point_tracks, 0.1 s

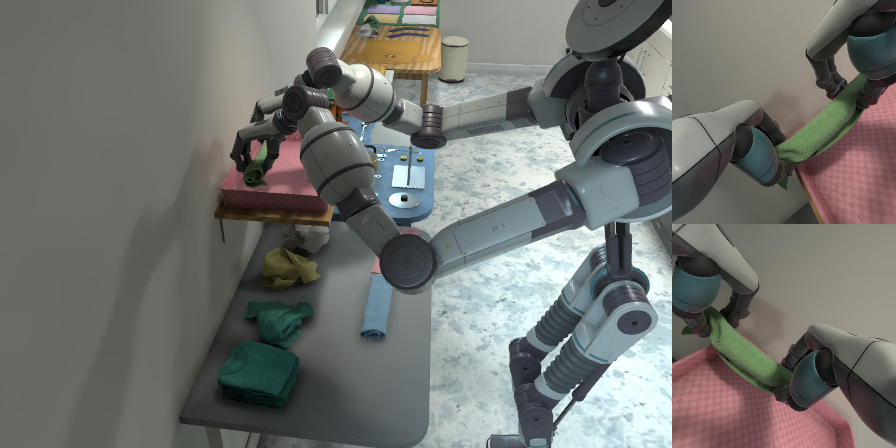R -183 -236 1605, -17 80 57, -98 -12 -12, 14, tips 22 41 152, 30 75 154, 6 75 154. L -207 -141 1477, -16 81 56, 94 31 -17, 12, tips 22 -42 152, 29 -74 154, 6 -75 154. Base. Camera 1892, -1 -83 -56
0: (274.4, 99.2, 1.536)
1: (275.6, 139.6, 1.607)
2: (263.6, 137.9, 1.603)
3: (0.022, 0.041, 0.152)
4: (0.030, 0.075, 0.154)
5: (0.006, 0.075, 0.154)
10: (258.7, 126.1, 1.410)
11: (260.3, 170.0, 1.475)
12: (249.1, 166.4, 1.480)
13: (0.022, -0.042, 0.152)
14: (0.029, -0.074, 0.154)
15: (0.006, -0.075, 0.154)
base: (0.000, 0.000, 0.000)

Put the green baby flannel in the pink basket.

0: (269.4, 101.0, 1.575)
1: (270.1, 140.3, 1.645)
2: (263.1, 139.5, 1.643)
3: (0.022, 0.044, 0.152)
4: (0.030, 0.073, 0.154)
5: (0.006, 0.074, 0.153)
10: (253.8, 127.6, 1.448)
11: (254.9, 169.7, 1.514)
12: (248.0, 167.8, 1.518)
13: (0.022, -0.045, 0.152)
14: (0.029, -0.072, 0.153)
15: (0.006, -0.074, 0.153)
